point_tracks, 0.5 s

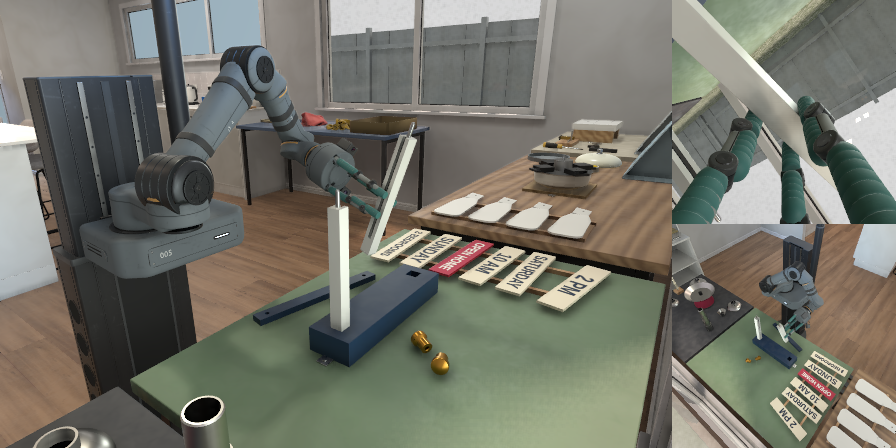R 94 -45 924, 64 50 -59, 72 -13 68, 37. Base. Camera 489, -2 -95 -32
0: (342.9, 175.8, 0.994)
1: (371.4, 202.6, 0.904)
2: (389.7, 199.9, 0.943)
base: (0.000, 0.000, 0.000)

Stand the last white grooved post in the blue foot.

0: (369.1, 201.0, 1.043)
1: (412.0, 216.1, 0.968)
2: (416.4, 214.8, 0.984)
